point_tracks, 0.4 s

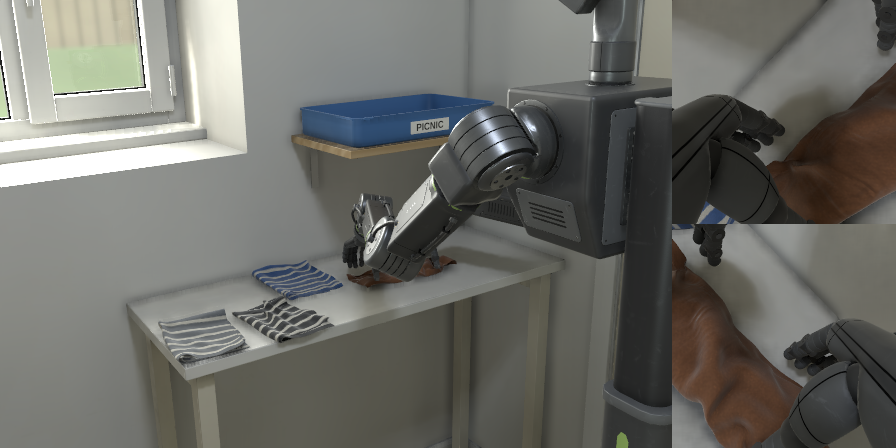R 206 86 1746, -3 97 25, -66 -21 72, 81, tips 12 -11 103, 18 88 104, 3 89 105, -11 91 102, -24 87 87. L 74 107 1691, 9 94 33, 37 27 -89, 81, tips 13 10 103, 18 -88 105, 3 -89 106, -11 -90 102, -24 -88 86. Base. Camera 1420, -3 -96 -29
0: (423.4, 210.1, 1.715)
1: (436.1, 263.6, 1.709)
2: (405.1, 253.4, 1.782)
3: (0.012, -0.011, 0.103)
4: (0.018, 0.088, 0.104)
5: (0.003, 0.089, 0.105)
6: (-0.011, 0.091, 0.102)
7: (-0.024, 0.087, 0.087)
10: (362.5, 220.3, 1.652)
11: (375.7, 275.8, 1.646)
12: (357.9, 261.8, 1.735)
13: (0.013, 0.010, 0.103)
14: (0.018, -0.088, 0.105)
15: (0.003, -0.089, 0.106)
16: (-0.011, -0.090, 0.102)
17: (-0.024, -0.088, 0.086)
base: (0.000, 0.000, 0.000)

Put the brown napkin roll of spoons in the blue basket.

0: (423.5, 216.0, 1.720)
1: (436.1, 269.4, 1.714)
2: (405.2, 258.9, 1.787)
4: (0.018, 0.089, 0.105)
7: (-0.023, 0.088, 0.086)
10: (362.6, 226.5, 1.656)
11: (375.7, 281.9, 1.651)
12: (357.9, 267.6, 1.740)
13: (0.013, 0.011, 0.104)
14: (0.018, -0.089, 0.105)
15: (0.003, -0.089, 0.105)
17: (-0.024, -0.088, 0.087)
